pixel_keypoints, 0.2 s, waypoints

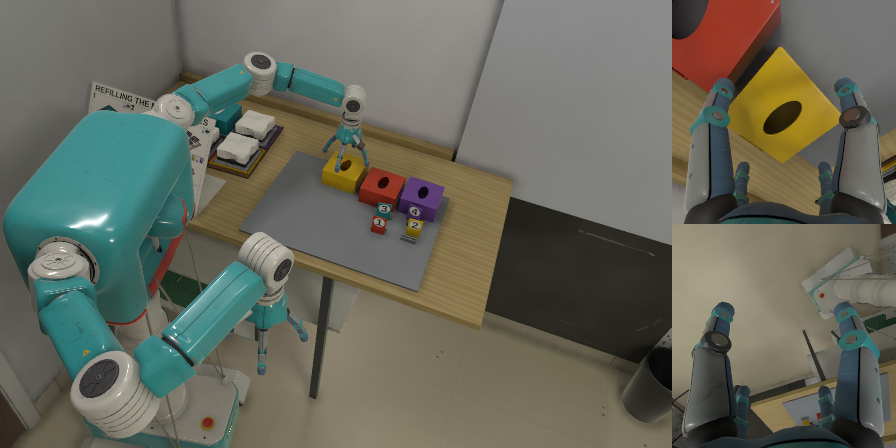R -132 208 1038, -10 71 70, 0 -70 71, 126, tips 0 -73 124, 73 0 123, 0 73 123, -72 0 123. L 32 -219 1796, -10 71 70, -38 62 -68, 126, tips 0 73 123, 72 0 123, 0 -73 123, -73 0 123. Base. Camera 2023, 9 -71 -70

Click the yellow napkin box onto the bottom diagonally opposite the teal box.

R429605500425713502432619498t500500500i500500500m500499500r500500500 L513353500t500499500i500500500m500501500r500500500 B500500500
